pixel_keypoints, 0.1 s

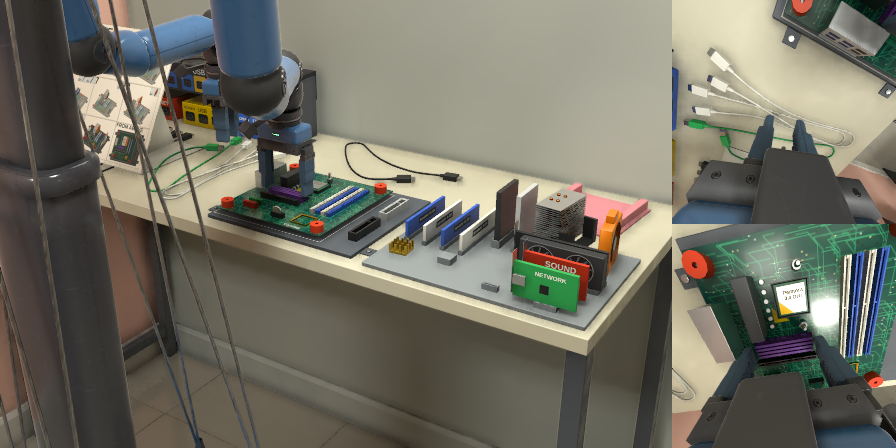R -94 -77 1673, 2 91 42, 82 22 -53, 85. L -228 -190 1824, 3 91 42, -36 40 -84, 29. Base. Camera 1489, -3 -91 -42

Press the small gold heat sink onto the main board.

R447344498 L386280500 B500500500
